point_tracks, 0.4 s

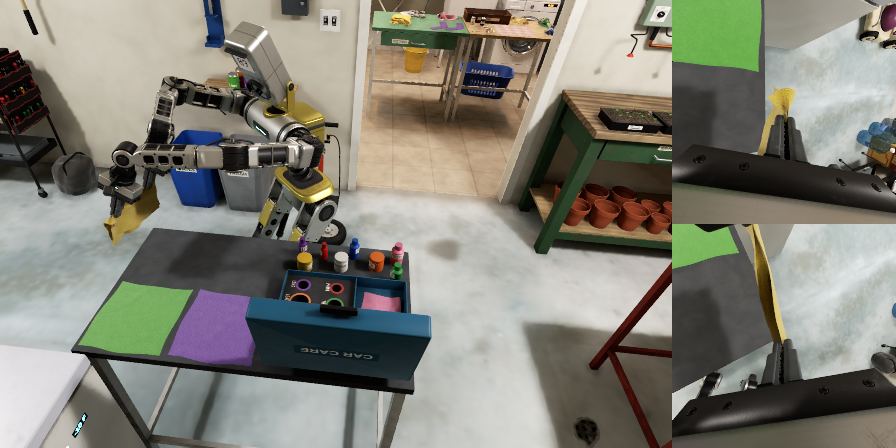R -626 -131 1363, -41 75 52, -88 -47 -3, 2. L -671 -36 1250, -41 75 51, -88 -47 -3, 3. Base. Camera 1040, 4 -76 -65
0: (153.4, 153.3, 1.301)
1: (149.7, 185.1, 1.364)
2: (143.7, 182.0, 1.363)
10: (120.8, 179.5, 1.189)
11: (111.6, 209.5, 1.250)
12: (118.3, 213.0, 1.251)
base: (0.000, 0.000, 0.000)

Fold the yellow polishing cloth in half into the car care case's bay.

0: (153.4, 153.3, 1.302)
1: (150.0, 185.3, 1.364)
2: (143.5, 181.9, 1.363)
10: (120.8, 179.5, 1.189)
11: (112.0, 209.7, 1.250)
12: (117.9, 212.8, 1.251)
base: (0.000, 0.000, -0.006)
